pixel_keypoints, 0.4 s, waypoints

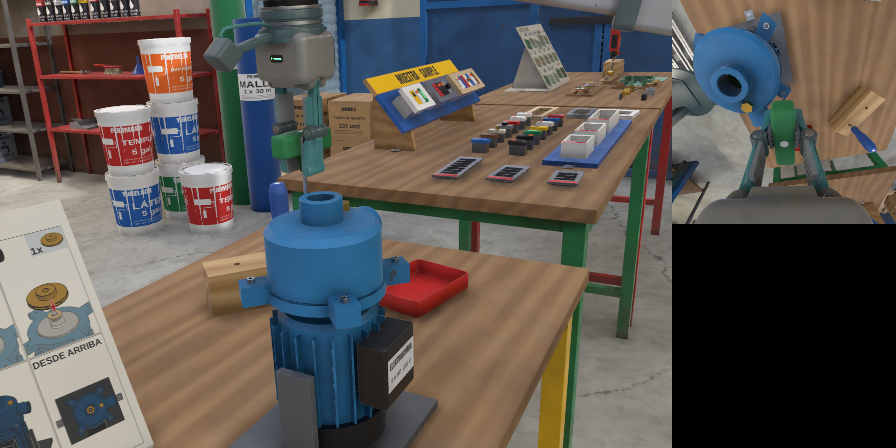R -37 -71 694, 5 94 34, -75 -19 63, 20. Base. Camera 451, -5 -95 -31

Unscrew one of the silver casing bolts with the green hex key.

R462235503480402526453406474 B500500500
